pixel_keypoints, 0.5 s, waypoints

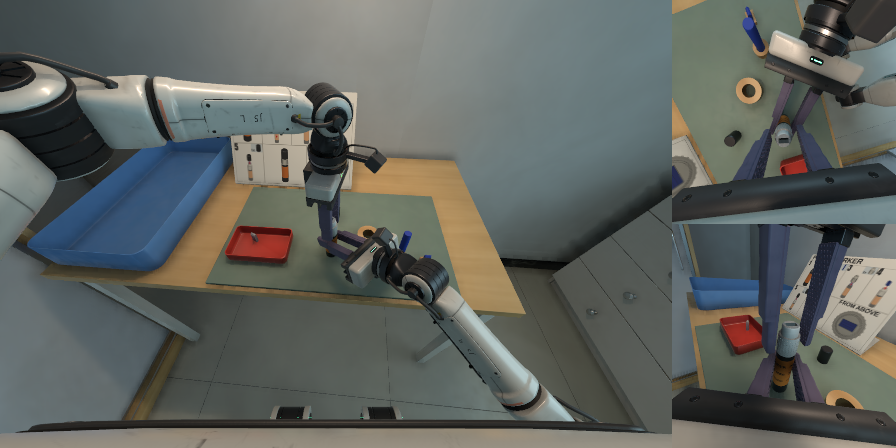R -19 34 567, -66 -24 71, 70 -54 47, 29. L -13 5 523, 0 66 75, -26 72 -64, 46. Base. Head 0 49. Camera 1279, 0 -66 -75

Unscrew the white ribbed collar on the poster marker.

R527543505488524517494516493 L492443505493508533494498477 B500500500
